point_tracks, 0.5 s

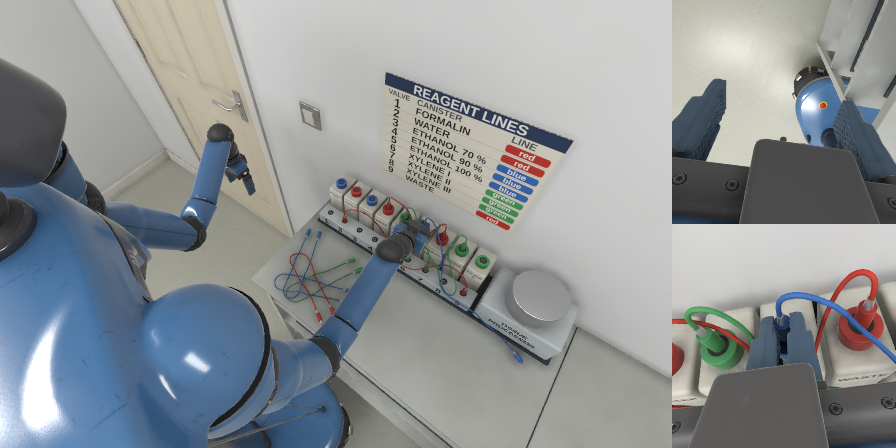R 269 7 1057, 57 -31 76, 78 48 -39, 12. L -339 -142 1227, 6 57 82, 78 48 -39, 94. Base. Camera 1065, -6 -57 -82
0: (405.8, 238.7, 0.967)
1: (417.5, 222.7, 1.064)
2: (426.5, 227.7, 1.051)
10: (230.2, 159.3, 1.129)
11: (251.4, 190.5, 1.204)
12: (230.1, 176.6, 1.249)
base: (0.000, 0.000, 0.000)

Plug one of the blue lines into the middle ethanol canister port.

0: (405.7, 238.6, 0.965)
1: (419.3, 223.1, 1.058)
2: (425.0, 226.2, 1.051)
10: (229.8, 159.4, 1.128)
11: (251.1, 190.6, 1.204)
12: (229.8, 176.7, 1.249)
